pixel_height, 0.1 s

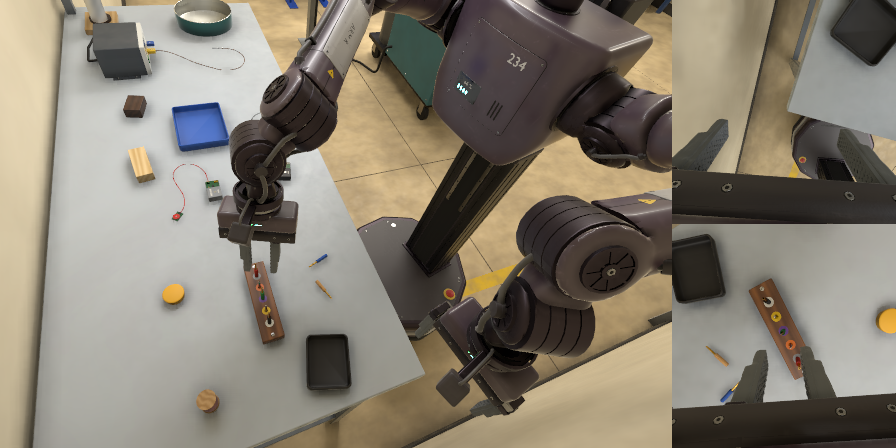R -56 525 278, 1 97 -25, -100 2 2, 32. L 231 495 116, 0 100 0, -53 0 85, 110. Camera 637, 11 81 57, 99 -13 0

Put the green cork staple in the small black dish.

R258274106497491502500 L450366141
